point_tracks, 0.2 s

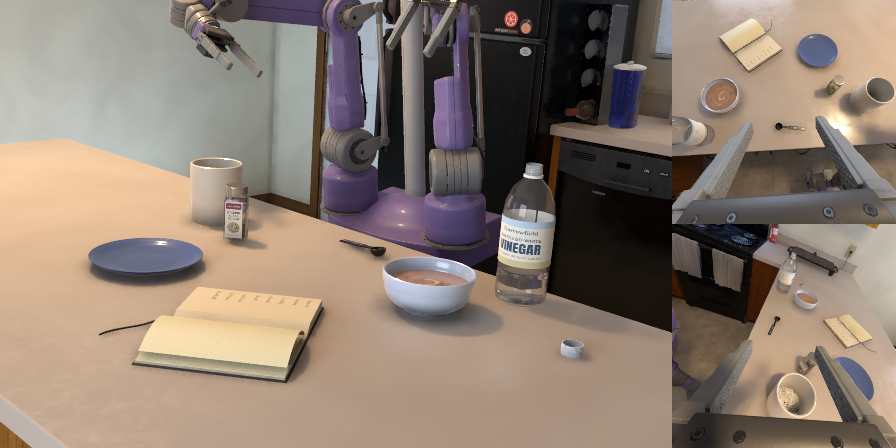R -199 -331 1908, 59 65 -48, -61 -4 -79, 80. L 139 -331 1671, -49 86 -17, -71 -28 65, 80. Camera 517, 5 -96 -27
0: (211.5, 35.8, 1.966)
1: (257.1, 70.8, 1.947)
2: (224.6, 62.4, 1.868)
10: (439.8, -7.8, 1.691)
11: (389.5, 41.0, 1.703)
12: (430.7, 49.0, 1.639)

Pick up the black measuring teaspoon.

0: (221.5, 42.2, 1.951)
1: (267.5, 77.5, 1.932)
2: (234.4, 70.1, 1.853)
10: (440.0, -7.7, 1.691)
11: (389.7, 41.0, 1.703)
12: (430.9, 49.1, 1.639)
